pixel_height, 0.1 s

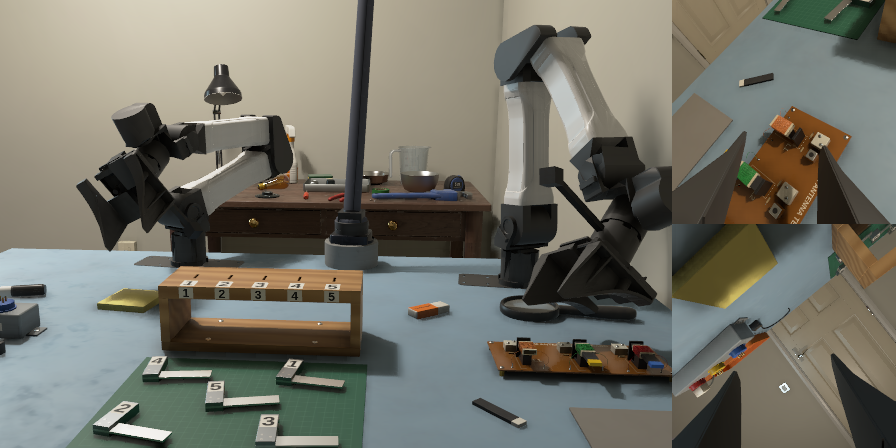R -318 220 963, -11 38 -92, 85 -44 -28, 75. L 255 238 740, -59 58 -57, -38 42 82, 60. Camera 322, 0 20 98, 100 0 0

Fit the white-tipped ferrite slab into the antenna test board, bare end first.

L541295087510516481492
